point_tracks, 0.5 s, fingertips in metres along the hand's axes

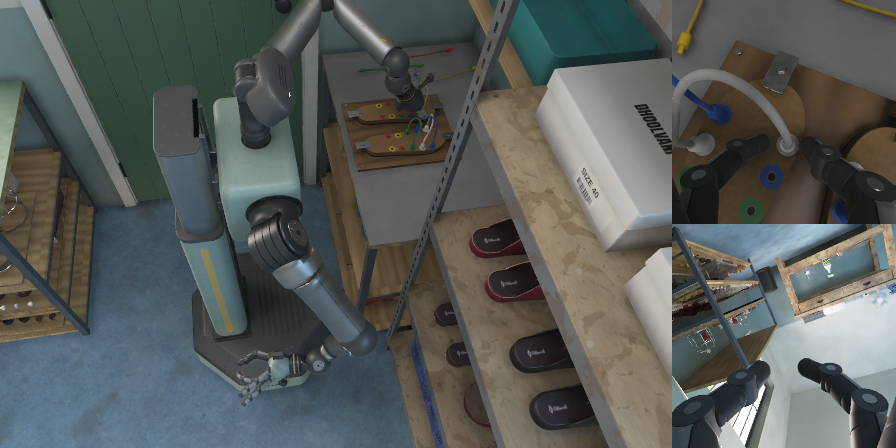R -286 438 1614, -100 9 -2, 7 64 -76, 22, tips 0 -21 145, 23 103 129, 0 19 147, -23 103 129. L 275 -369 1741, 42 18 89, 50 77 -39, 23, tips 0 22 146, 23 -104 128, 0 -19 147, -23 -102 129. Base. Camera 2089, 4 -54 -84
0: (280.2, 364.0, 1.617)
1: (241.1, 361.8, 1.630)
2: (240.2, 373.6, 1.598)
3 thumb: (0.000, -0.021, 0.145)
4 index: (0.023, 0.103, 0.129)
5 middle: (0.000, 0.019, 0.147)
6 ring: (-0.023, 0.103, 0.129)
10: (408.4, 95.7, 1.635)
11: (422.9, 114.8, 1.733)
12: (415.4, 105.6, 1.750)
13 thumb: (0.000, 0.022, 0.146)
14 index: (0.023, -0.104, 0.128)
15 middle: (0.000, -0.019, 0.147)
16 ring: (-0.023, -0.102, 0.129)
base: (0.000, 0.000, 0.000)

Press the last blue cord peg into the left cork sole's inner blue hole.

0: (280.3, 364.1, 1.617)
1: (241.2, 361.9, 1.630)
2: (240.3, 373.7, 1.598)
5 middle: (0.000, 0.019, 0.146)
10: (405.5, 86.9, 1.614)
11: (419.9, 108.7, 1.710)
12: (412.6, 100.7, 1.728)
13 thumb: (0.000, 0.020, 0.145)
14 index: (0.023, -0.103, 0.128)
15 middle: (0.000, -0.018, 0.147)
16 ring: (-0.023, -0.103, 0.129)
